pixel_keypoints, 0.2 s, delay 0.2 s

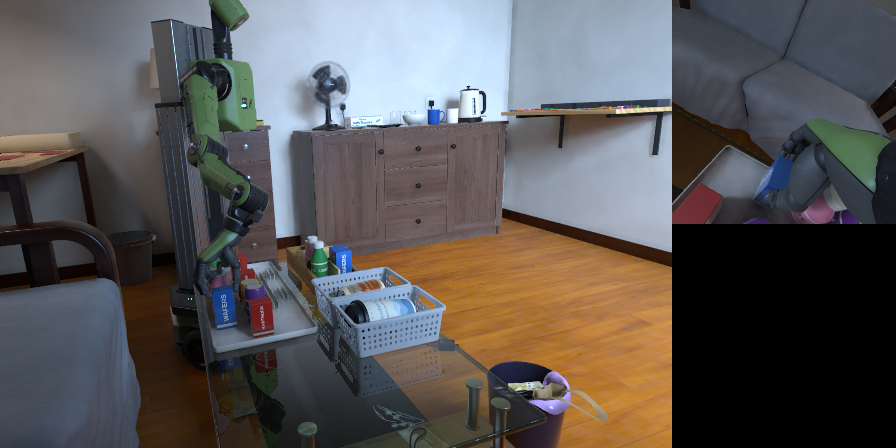R -264 152 1044, 16 98 13, -93 19 -30, 42, tips 15 18 124, 24 75 125, 6 76 125, -10 40 63. Base. Camera 903, -4 -97 -24

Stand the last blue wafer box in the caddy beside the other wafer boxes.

R377494484396568485375573491t501509499i500494499m500493499r500500496
